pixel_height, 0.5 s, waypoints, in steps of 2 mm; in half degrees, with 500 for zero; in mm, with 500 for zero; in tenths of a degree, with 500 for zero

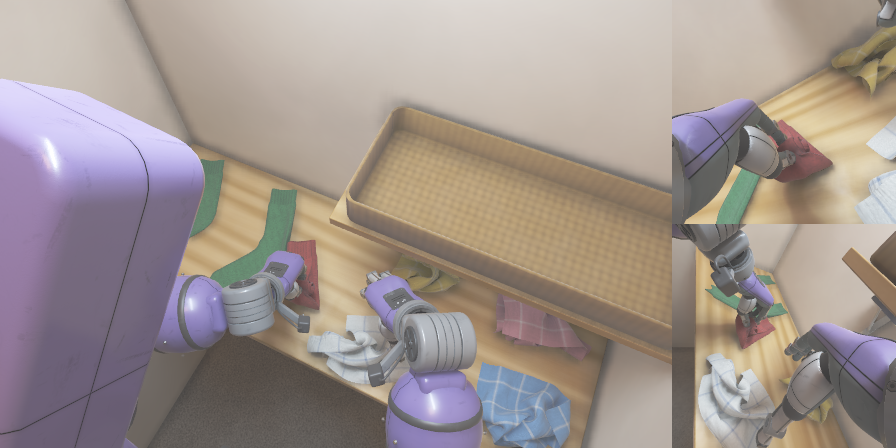R 36 785 258, 0 100 0, -40 0 92, 96, tips 15 -12 123, 21 106 124, 4 107 125, -13 107 122. L -122 883 358, 1 100 3, -24 3 -97, 0, tips 21 -47 122, 21 -64 127, 3 -53 124, -13 -51 122. Base. Camera 1748, -4 87 49, 100 5 0

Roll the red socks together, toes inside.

Rt500500500i500500500m500500500r500500500 L295281432467490506500t501466478i498532485m502510495r500500500 B500500500
